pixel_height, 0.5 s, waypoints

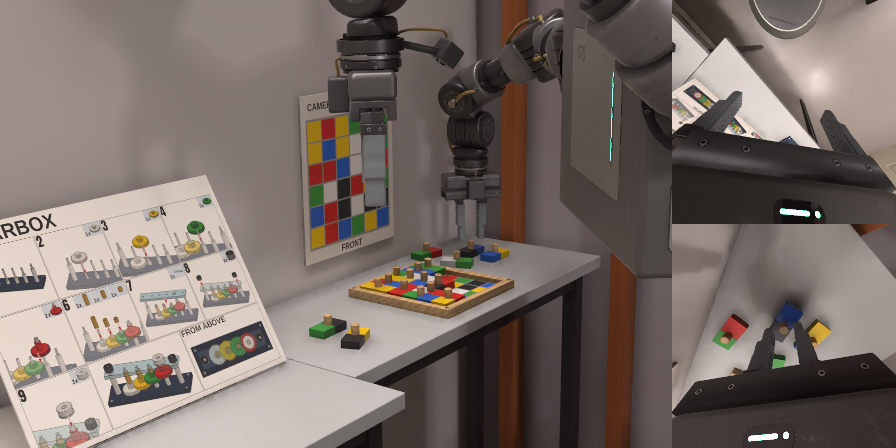R 253 493 1952, 0 100 0, 99 0 13, 28. L 33 209 1055, 0 100 0, 0 0 -100, 110. Base. Camera 539, -1 23 97, 100 3 0

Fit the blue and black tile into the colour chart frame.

R470240028500500500472 L372182330 B500500500
